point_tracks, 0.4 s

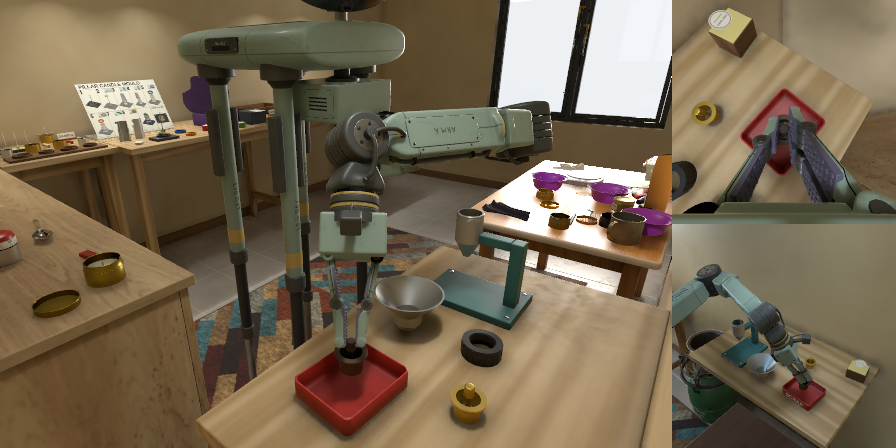R 19 134 527, -3 99 -16, -100 -2 9, 11. Camera 417, -2 -93 -38
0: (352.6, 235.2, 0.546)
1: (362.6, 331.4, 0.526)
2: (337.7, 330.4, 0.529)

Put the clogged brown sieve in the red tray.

0: (353.0, 255.1, 0.558)
1: (358.7, 349.8, 0.537)
2: (342.7, 349.1, 0.539)
